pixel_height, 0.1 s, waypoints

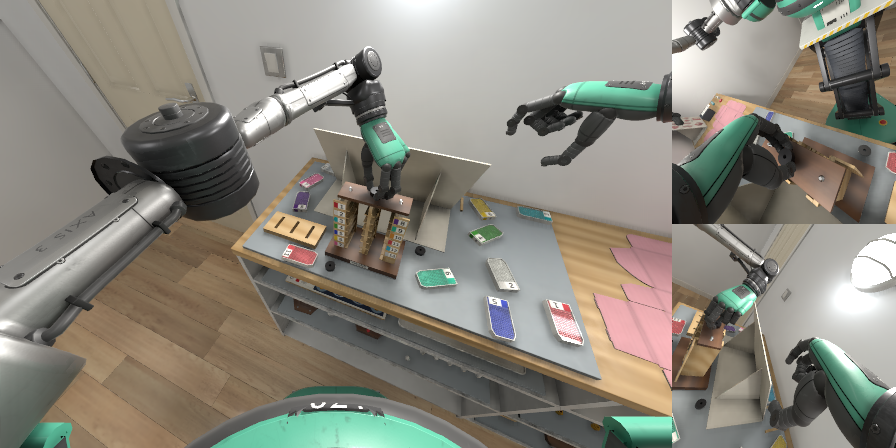R 339 200 369, -22 93 28, -60 -35 72, 41, tips 15 9 117, 15 86 118, 6 44 75, -10 40 66, -22 39 59. L 86 309 383, 0 100 0, -54 0 84, 18, tips 15 -31 124, 24 -62 125, 6 -65 125, -10 -43 56, -22 -42 51. Base. Head 0 45. Camera 540, 0 74 67, 100 0 0

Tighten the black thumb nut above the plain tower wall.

R526145340500501500501t500499500i500500500m500500500r500500500l500500499 L374189232500498500502t500501500i500499500m500499500r500500500l500500500 B500500500 E499500
